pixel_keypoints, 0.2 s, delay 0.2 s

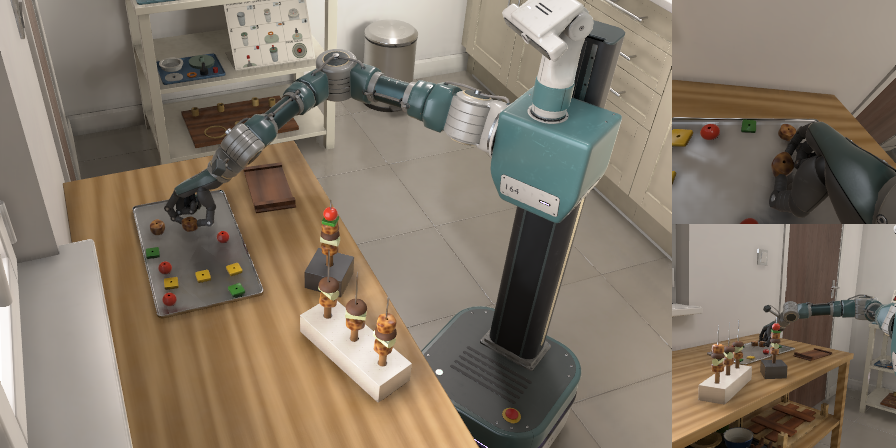R -323 5 1629, -10 94 33, -98 -15 13, 16, tips 17 25 106, 17 67 108, 6 44 68, -10 40 61, -21 40 55. Base. Camera 1820, 2 -78 -63

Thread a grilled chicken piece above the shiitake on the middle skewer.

R373414459377496461364493460t500501499i501496499m500500498r499501498l500501499 B500500500
